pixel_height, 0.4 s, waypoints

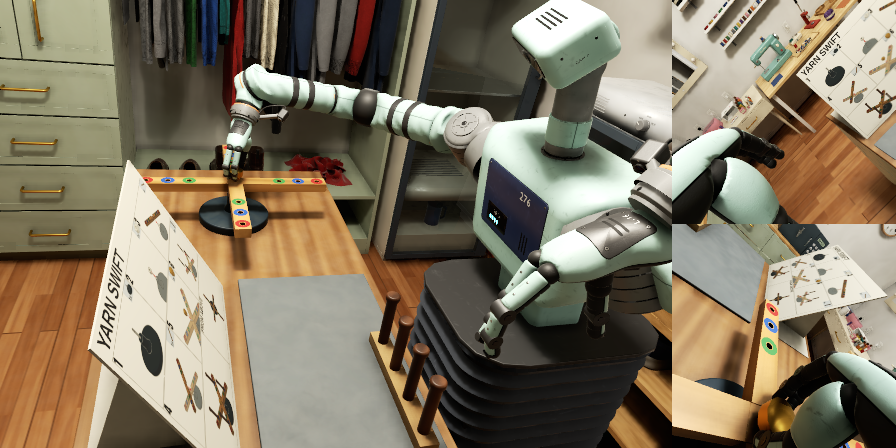R -161 504 1059, -5 100 -3, -23 -5 -97, 27, tips 14 19 104, 18 58 105, 4 59 105. L 199 255 309, 0 100 0, 97 0 24, 81, tips 13 10 103, 18 -89 104, 3 -90 105. Base. Camera 626, 6 50 87, 99 -13 0

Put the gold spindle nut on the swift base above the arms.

R235171121503521494486t500511498i499492498m500497499 L543332370500500500500 B500500500
